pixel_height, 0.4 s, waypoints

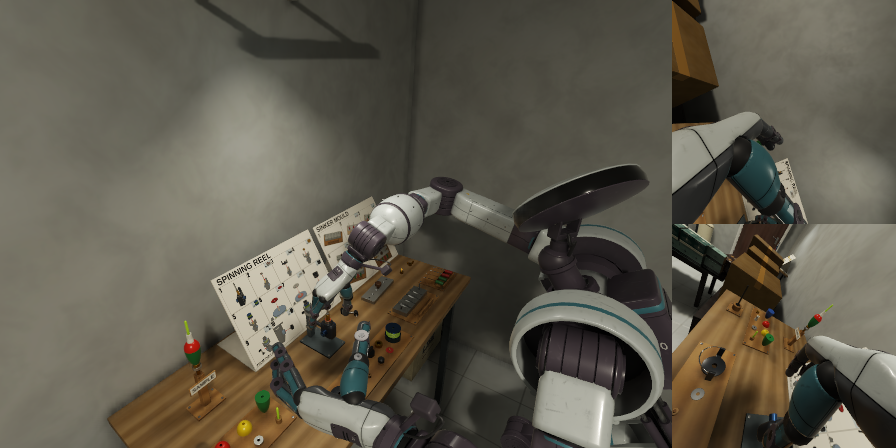R -37 658 809, -11 99 9, -85 -5 -52, 62, tips 22 1 153, 22 113 155, 9 54 93. L -33 408 436, -14 -12 98, 97 -24 11, 119, tips 21 14 152, 30 -130 154, 6 -130 154. Base. Camera 817, -1 41 91, 100 3 0

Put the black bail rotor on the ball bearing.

R333338135526482520497t500503500i500501500m500500501 L321342409t500500500i500500500m500500500 B500500500
